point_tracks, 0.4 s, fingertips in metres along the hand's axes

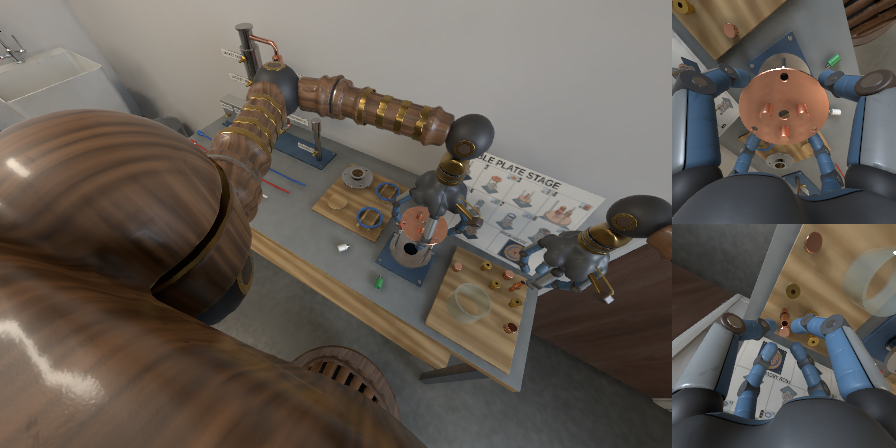R 569 146 692, 0 57 82, -65 -63 43, 35, tips 0 -28 179, 27 0 179, 0 27 179, -28 0 179. L 251 -2 694, 0 57 82, -34 77 -54, 127, tips 0 74 179, 74 1 179, 0 -72 179, -72 1 179. Camera 1610, 0 -57 -82
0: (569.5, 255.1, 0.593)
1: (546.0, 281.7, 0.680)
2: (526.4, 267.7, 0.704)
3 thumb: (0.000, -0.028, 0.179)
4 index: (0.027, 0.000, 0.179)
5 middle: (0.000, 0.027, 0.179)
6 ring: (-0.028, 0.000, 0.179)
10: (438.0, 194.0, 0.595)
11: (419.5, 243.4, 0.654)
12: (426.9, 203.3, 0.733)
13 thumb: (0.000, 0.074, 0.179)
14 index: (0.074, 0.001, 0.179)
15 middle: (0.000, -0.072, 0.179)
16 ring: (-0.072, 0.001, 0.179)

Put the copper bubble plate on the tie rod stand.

0: (569.3, 255.3, 0.593)
1: (545.9, 281.9, 0.680)
2: (526.2, 267.8, 0.704)
4 index: (0.028, 0.000, 0.179)
6 ring: (-0.027, 0.000, 0.179)
10: (436.4, 195.5, 0.601)
11: (418.8, 242.2, 0.663)
12: (425.6, 206.4, 0.734)
13 thumb: (0.000, 0.067, 0.179)
14 index: (0.056, 0.000, 0.177)
15 middle: (0.001, -0.057, 0.177)
16 ring: (-0.055, 0.000, 0.177)
